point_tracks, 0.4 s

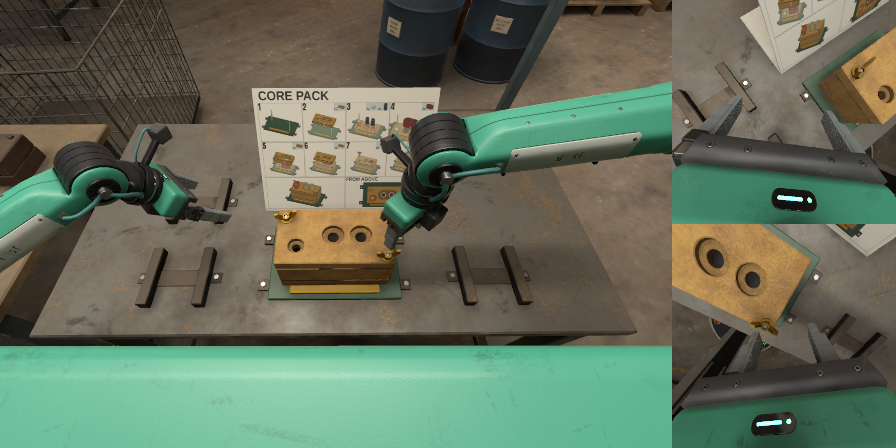R 126 15 567, -3 52 86, 77 -53 34, 63. L -263 -50 627, 40 10 91, 72 59 -38, 110. Base. Head 0 57. Camera 674, 0 -54 -84
0: (420.3, 191.7, 0.464)
1: (387.2, 243.4, 0.553)
2: (418.4, 219.0, 0.581)
10: (150.3, 186.1, 0.517)
11: (224.4, 217.1, 0.602)
12: (188.9, 181.6, 0.651)
base: (0.000, 0.000, 0.000)
head: (0.000, 0.995)

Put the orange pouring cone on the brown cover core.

0: (469.5, 163.0, 0.480)
1: (422.4, 210.7, 0.576)
2: (457.3, 191.7, 0.600)
10: (151.2, 186.0, 0.517)
11: (225.1, 217.1, 0.602)
12: (189.5, 181.5, 0.651)
head: (0.000, 0.993)
